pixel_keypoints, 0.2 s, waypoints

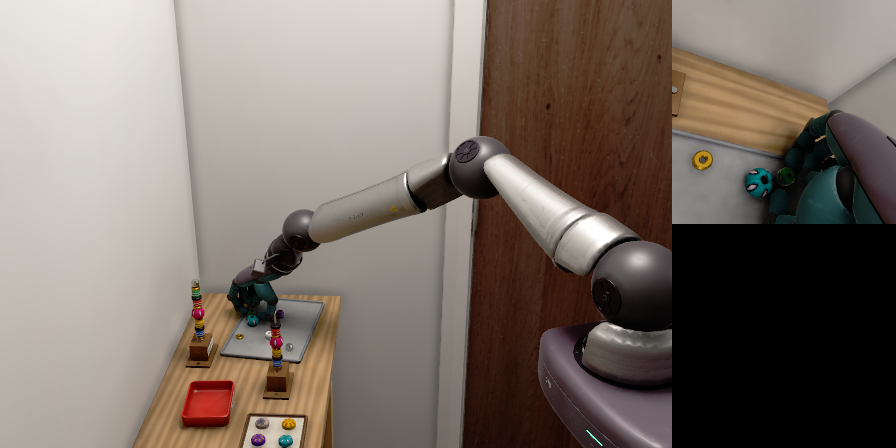R -158 182 1613, 2 91 41, -85 -20 49, 11, tips 18 29 107, 18 66 107, 6 44 74, -10 40 66, -21 39 59. Base. Camera 829, -2 -91 -41

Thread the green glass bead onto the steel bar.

R414557500426644499411637501t500500500i500500500m500500500r500500499l500500499
